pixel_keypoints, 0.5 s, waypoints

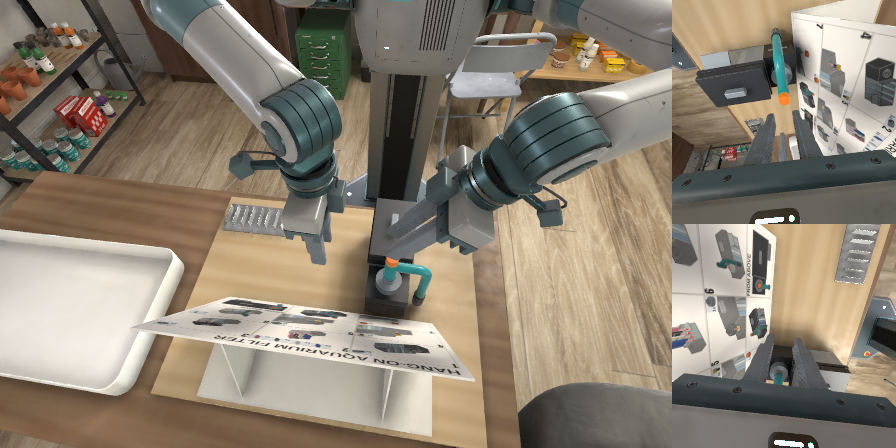R -25 39 581, 5 57 82, 19 -81 56, 34. L 94 28 539, -46 43 78, -18 81 -55, 30. Base. Camera 696, -5 -57 -82

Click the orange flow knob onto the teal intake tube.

R477466498481552499488512499 L622412443561499453564459455 B500500500
